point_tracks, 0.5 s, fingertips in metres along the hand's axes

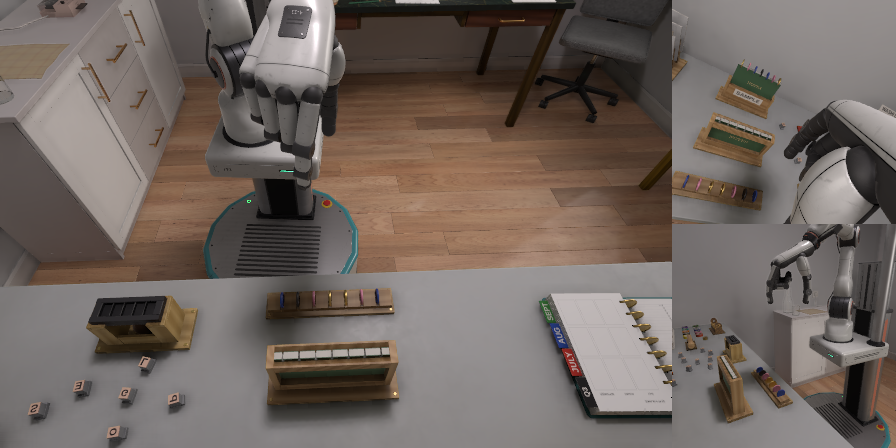R -28 -107 526, 3 66 75, -25 73 -64, 71, tips 22 3 176, 21 127 178, 9 62 106, -14 57 94, -31 55 85. Camera 657, 0 -63 -78
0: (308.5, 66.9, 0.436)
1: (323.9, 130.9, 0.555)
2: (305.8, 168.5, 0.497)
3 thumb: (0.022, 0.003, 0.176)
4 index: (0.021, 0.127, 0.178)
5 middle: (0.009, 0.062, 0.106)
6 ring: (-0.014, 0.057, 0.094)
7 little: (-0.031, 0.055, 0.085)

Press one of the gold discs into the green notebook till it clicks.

0: (313.1, 112.6, 0.466)
1: (330.3, 177.1, 0.566)
2: (307.0, 197.7, 0.531)
3 thumb: (0.022, 0.024, 0.177)
4 index: (0.021, 0.104, 0.178)
6 ring: (-0.014, 0.058, 0.094)
7 little: (-0.030, 0.055, 0.085)
